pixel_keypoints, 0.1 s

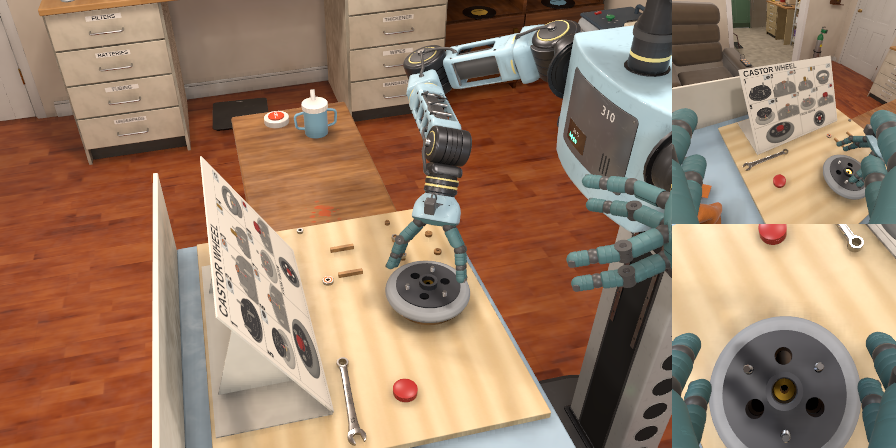R 165 78 1229, -16 98 8, -94 -17 29, 111, tips 19 -64 132, 19 64 132, -19 64 132, -19 -63 132. L 289 7 775, -87 1 49, 36 -67 65, 112, tips 19 66 131, 19 -66 131, -19 -66 131, -19 66 131. Base. Camera 942, -4 -79 -62

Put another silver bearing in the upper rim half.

R601465500628573499554553501t500498499i500503499m500503499r500497499 L863507500757453500743569500 B500500500
